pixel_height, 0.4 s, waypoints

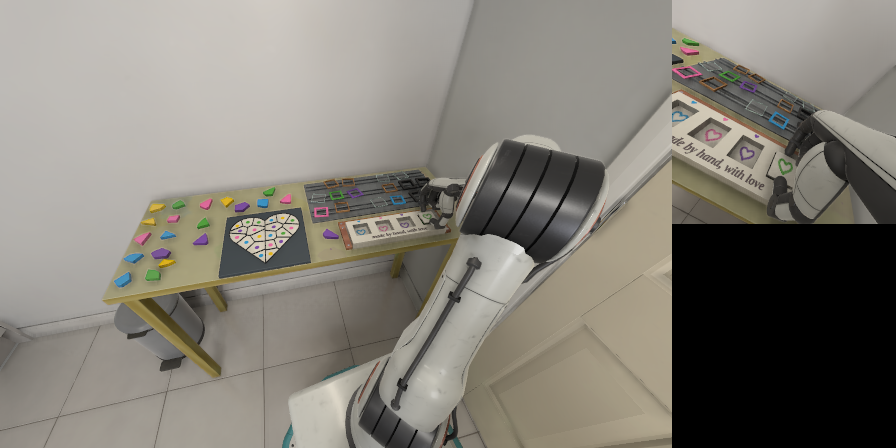R 307 571 620, -18 98 -3, -22 0 98, 24, tips 23 35 155, 23 98 157, 9 62 97, -14 58 87, -31 57 79. Base. Camera 603, 0 69 72, 100 0 0

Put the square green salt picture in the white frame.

R425218026500499500496t500503499i500497499m500500500r500500500l500500500 B500500500
